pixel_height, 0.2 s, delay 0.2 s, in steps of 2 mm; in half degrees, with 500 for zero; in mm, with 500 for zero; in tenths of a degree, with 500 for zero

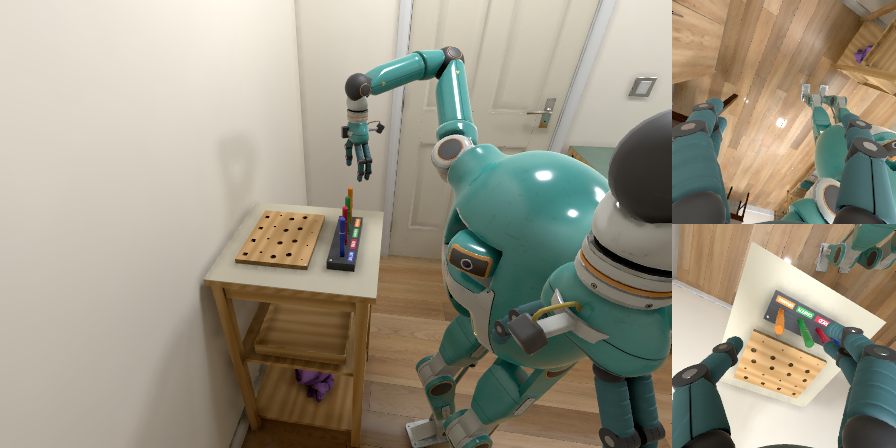R 57 448 979, 0 100 0, 35 0 -94, 92, tips 0 -55 146, 12 54 147, -12 54 147. L 203 322 187, 0 100 0, -26 0 97, 126, tips 0 75 145, 12 -74 147, -12 -74 147. Base. Camera 1525, 0 55 83, 100 1 0

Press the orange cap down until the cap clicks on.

R374160554499501499509t500496499i500504499m500505499 L550394601 B500500500
